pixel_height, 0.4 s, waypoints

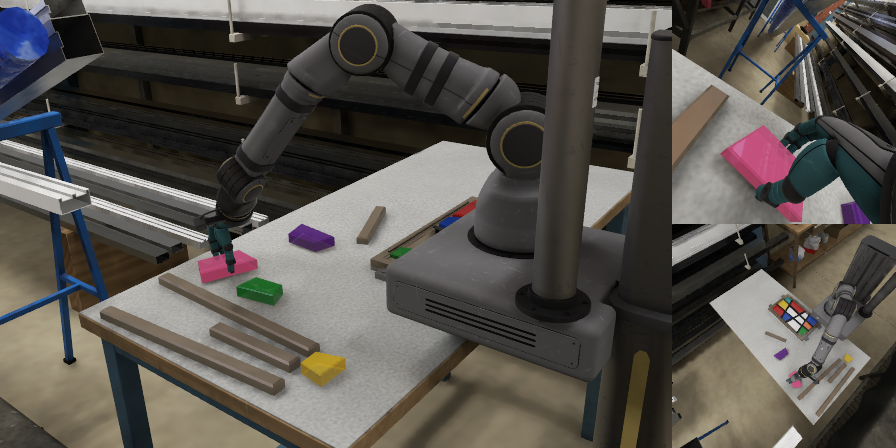R -233 553 1147, 0 100 0, -48 0 88, 51, tips 13 7 105, 18 70 105, 3 71 105. Base. Camera 575, -2 39 92, 100 4 0

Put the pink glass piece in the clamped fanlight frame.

R233237065500516500485t501514499i500492499m500495499
